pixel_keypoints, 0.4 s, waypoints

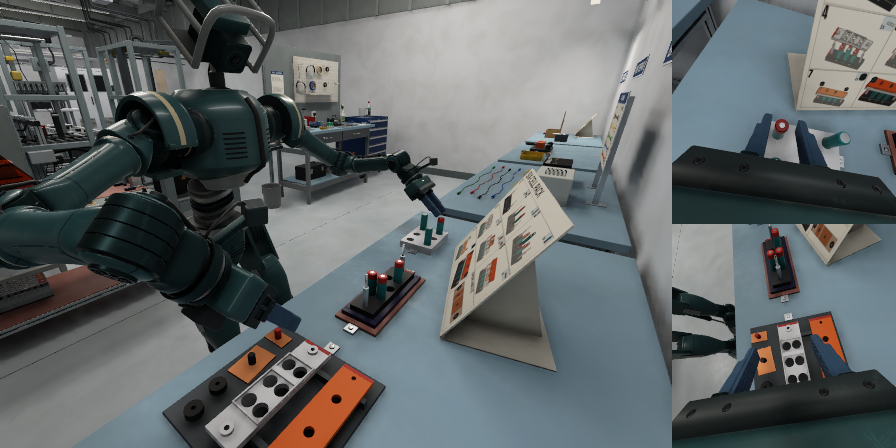R -91 117 421, 38 51 78, 80 24 -54, 72. L 328 -41 982, 59 79 -16, -61 30 -73, 34. Base. Camera 428, 1 -92 -38

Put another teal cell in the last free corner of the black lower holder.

R372577501 L578438501598485502604478502 B500500500
